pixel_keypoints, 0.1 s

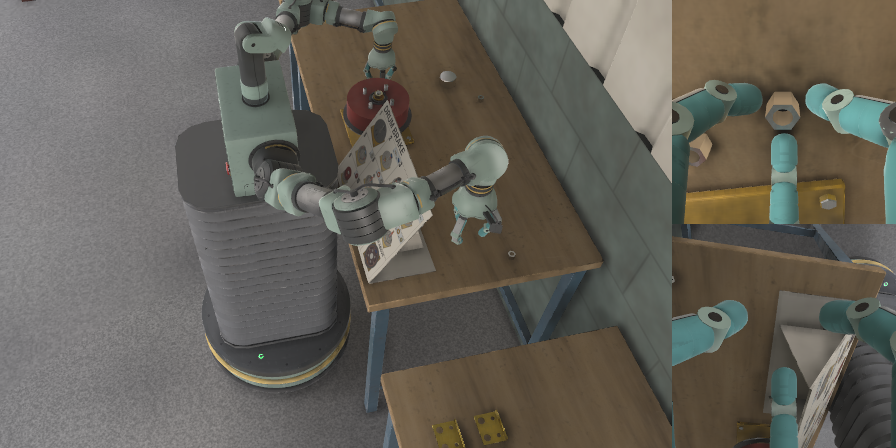R 299 12 1491, 1 60 80, -99 -13 11, 50, tips 0 -33 147, 28 16 147, -28 17 146. L 152 -483 2250, 0 60 80, 83 -45 34, 32, tips 0 24 146, 21 -12 147, -21 -12 147. Base. Camera 1518, 0 -61 -80

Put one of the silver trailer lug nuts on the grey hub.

R638457500646509500612503500t500500500i500500500m500500500 L545249502548287501538294502t500500500i500500500m500500500 B500500500
